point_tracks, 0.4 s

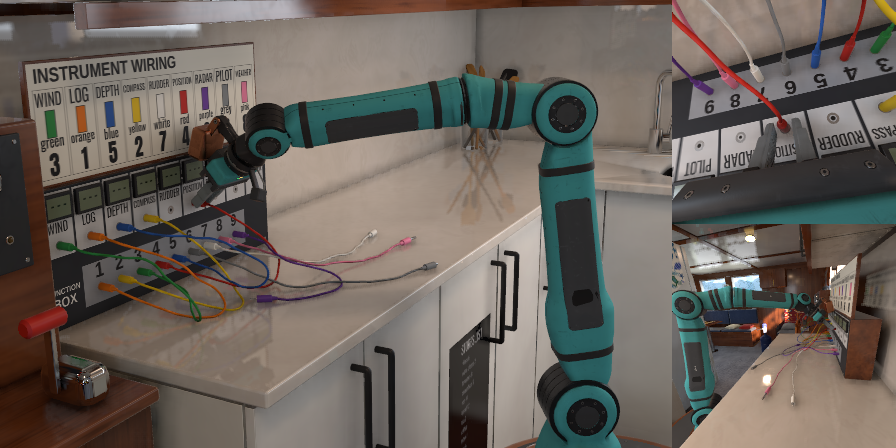R -269 -50 1742, -63 56 54, -51 23 -83, 23. Camera 541, -2 -97 -25
0: (235.7, 162.8, 1.677)
1: (208.8, 196.1, 1.760)
2: (195.4, 200.4, 1.724)

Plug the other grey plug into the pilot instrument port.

0: (239.2, 159.7, 1.672)
1: (212.0, 193.2, 1.754)
2: (198.6, 197.4, 1.719)
